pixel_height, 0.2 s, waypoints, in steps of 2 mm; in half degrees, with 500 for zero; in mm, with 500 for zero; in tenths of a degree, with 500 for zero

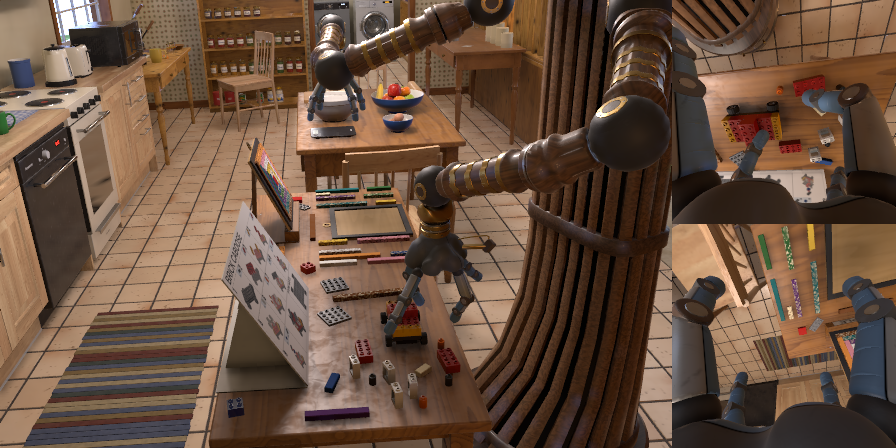R -18 523 2236, 0 100 0, -83 0 -56, 195, tips 0 -110 179, 109 0 179, 0 109 179, -109 0 179. L 189 722 1215, 4 100 4, 66 0 -75, 77, tips 0 48 179, 142 0 161, 0 -48 179, -146 0 158. Base. Camera 1598, -2 39 92, 100 4 0

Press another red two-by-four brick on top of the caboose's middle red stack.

R336110537t500500500i500500500m500500500r500500500 L442310435498517501499t500500500i504500496m500500500r499500500 B500500500
